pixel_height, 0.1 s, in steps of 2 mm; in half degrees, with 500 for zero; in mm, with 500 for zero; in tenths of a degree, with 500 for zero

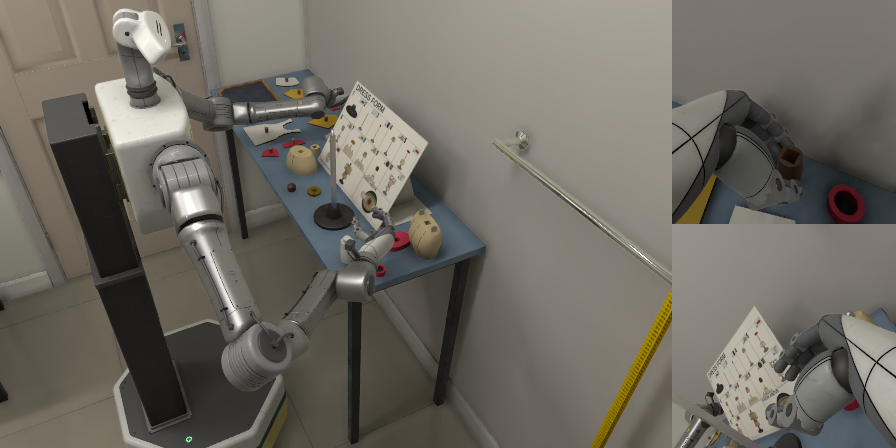R 66 955 1171, -34 3 94, 94 -4 34, 37, tips 14 24 134, 26 77 135, 7 77 135, -11 43 71. L 66 1086 1879, 50 84 -18, -35 1 -94, 35, tips 14 -24 134, 25 -74 135, 7 -77 136, -11 -43 71. Base. Camera 1916, -1 64 77, 100 1 0

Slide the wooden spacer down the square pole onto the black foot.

R366216480500500500501t500501500i500500500m500500500r500500500 L357122414500501500490t501495500i501504500m500506500r501500500 B500500500
